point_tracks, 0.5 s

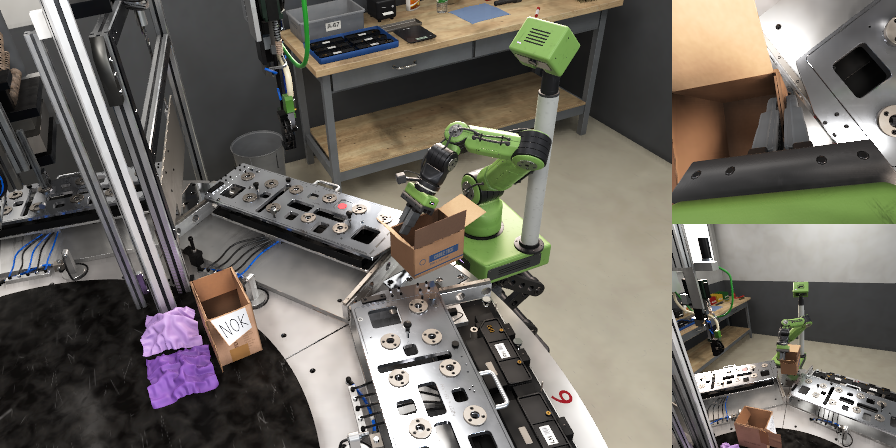R 187 13 1660, -44 85 29, -47 -49 74, 9. Camera 1102, -9 -80 -60
0: (422.8, 190.3, 1.626)
1: (404.9, 230.1, 1.650)
2: (399.2, 225.0, 1.671)

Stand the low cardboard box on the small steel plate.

0: (423.4, 214.5, 1.676)
1: (405.0, 251.9, 1.702)
2: (401.2, 248.3, 1.717)
